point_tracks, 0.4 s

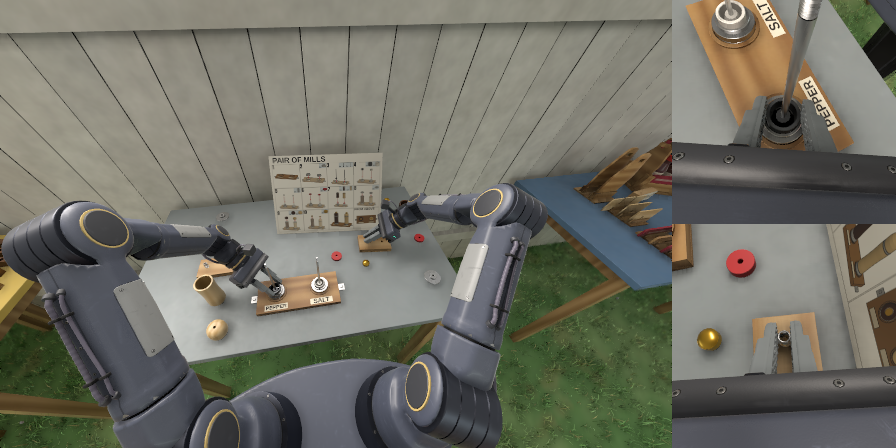R 118 53 842, -71 49 50, -2 -73 68, 12. L -192 194 695, 66 67 34, -36 68 -63, 33. Base. Camera 696, 0 -68 -73
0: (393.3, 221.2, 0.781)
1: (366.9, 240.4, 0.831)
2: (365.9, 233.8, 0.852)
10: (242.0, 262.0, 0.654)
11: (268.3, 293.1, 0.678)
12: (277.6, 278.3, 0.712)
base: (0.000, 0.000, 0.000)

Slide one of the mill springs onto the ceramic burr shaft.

0: (393.3, 221.2, 0.781)
1: (366.8, 239.2, 0.834)
2: (366.1, 235.0, 0.848)
10: (242.0, 262.7, 0.656)
11: (271.3, 288.9, 0.691)
12: (274.7, 283.3, 0.704)
